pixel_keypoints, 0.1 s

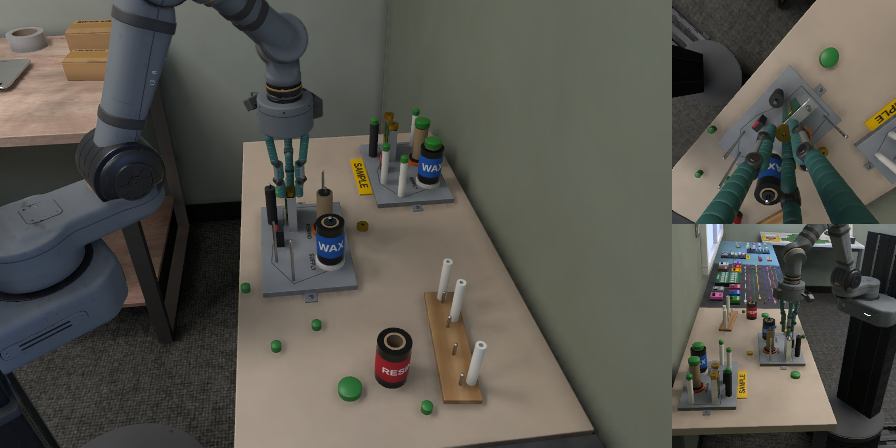R -92 -73 1053, 0 78 62, -7 -62 78, 24. Base. Camera 718, 0 -78 -62

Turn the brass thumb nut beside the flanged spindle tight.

R451366500454457494454433506 B500500500
